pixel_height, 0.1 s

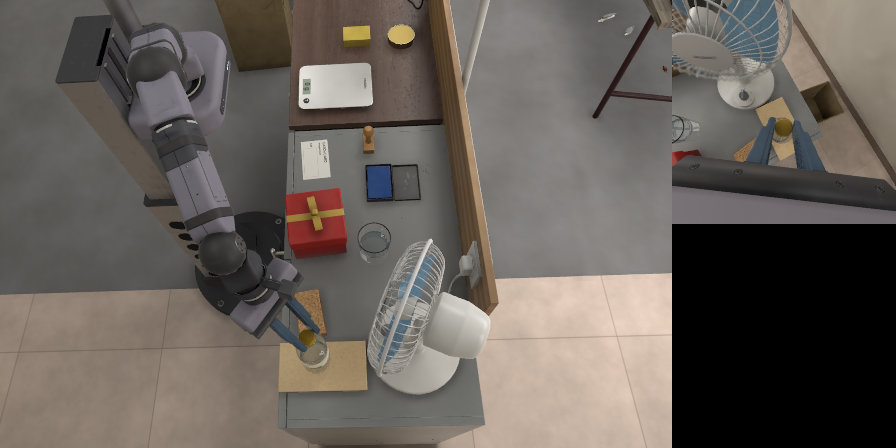R -111 929 227, 38 89 -26, -56 -1 -83, 30. Camera 1162, -5 89 44, 100 6 0

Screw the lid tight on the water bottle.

R306336218502504502490
